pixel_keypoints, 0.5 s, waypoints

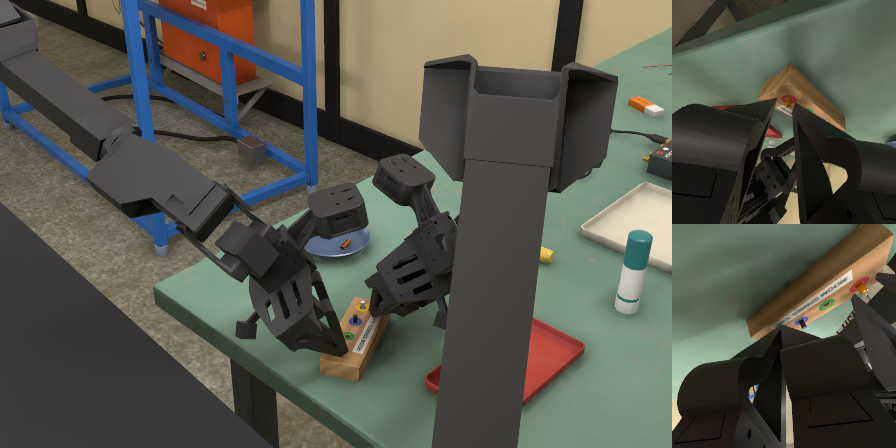R 43 87 913, -56 46 69, -67 24 -70, 0. L 2 116 861, 58 63 52, -23 -49 84, 17. Camera 582, -1 -86 -52

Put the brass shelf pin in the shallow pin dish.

R611547500546615502532626498 L427564500499661492504679509
